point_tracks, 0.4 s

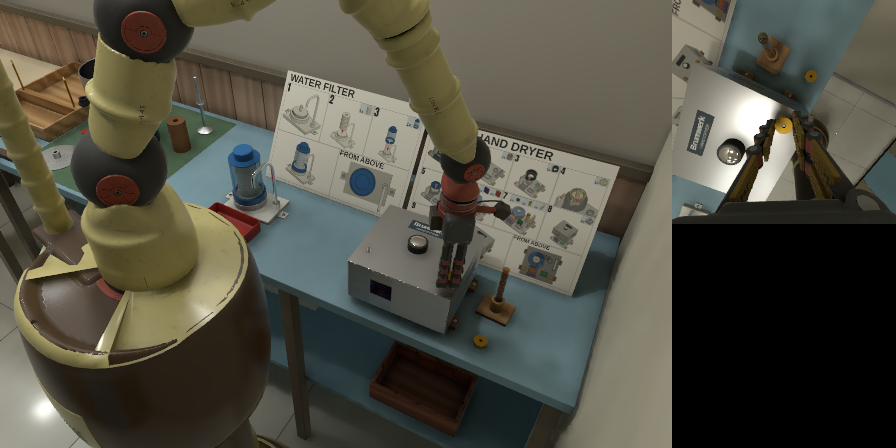R 222 95 1113, 3 73 68, -2 68 -73, 29. Base. Camera 969, -2 -74 -67
0: (453.3, 226.9, 1.031)
1: (444.7, 261.8, 1.131)
2: (447.7, 279.9, 1.095)
base: (0.000, 0.000, 0.000)

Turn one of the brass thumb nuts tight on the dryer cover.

0: (453.4, 227.1, 1.032)
1: (445.2, 264.2, 1.127)
2: (447.5, 278.0, 1.100)
